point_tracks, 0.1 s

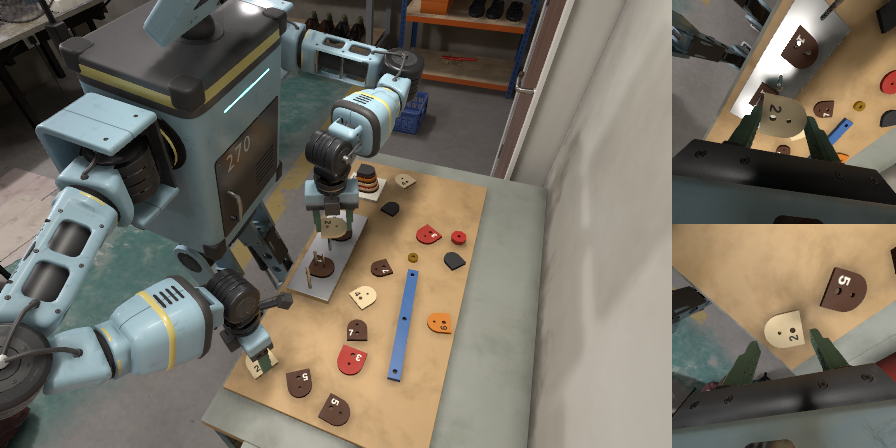R -165 263 831, 4 69 73, 63 55 -55, 70. L -5 3 930, 4 68 74, 100 -4 -1, 59. Base. Camera 840, -4 -68 -73
0: (242.4, 321.0, 0.744)
1: (243.5, 335.5, 0.856)
2: (266.3, 367.1, 0.807)
10: (330.3, 185.3, 0.842)
11: (349.9, 223.4, 0.930)
12: (315.7, 224.9, 0.931)
base: (0.000, 0.000, 0.000)

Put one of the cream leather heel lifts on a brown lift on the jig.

0: (242.4, 321.0, 0.744)
1: (243.6, 335.5, 0.856)
2: (266.3, 367.0, 0.806)
10: (316.9, 196.6, 0.839)
11: (335.1, 238.0, 0.918)
12: (306.2, 231.8, 0.935)
